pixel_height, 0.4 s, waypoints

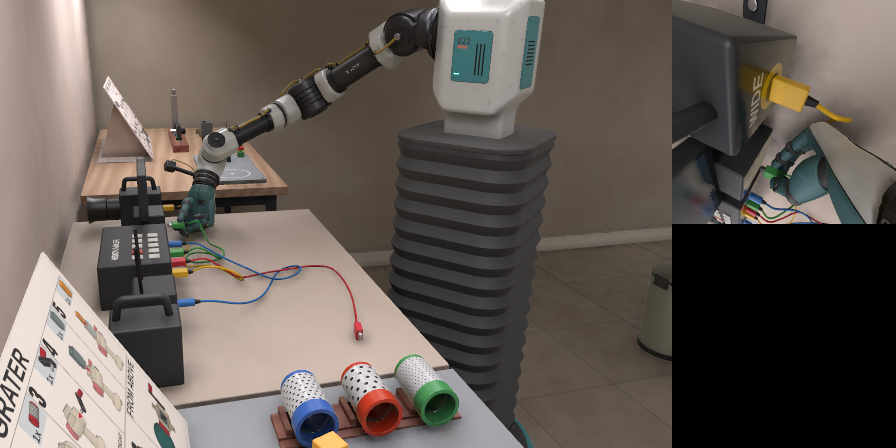R -345 463 1339, -8 6 -99, -7 100 7, 6, tips 15 28 125, 24 49 125, 8 49 127, -10 43 56, -22 42 51. Base. Camera 503, 1 32 95, 100 -4 0

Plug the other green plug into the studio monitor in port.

R178226039496502490494t502523493i497492496m497490494r500500500l500500500
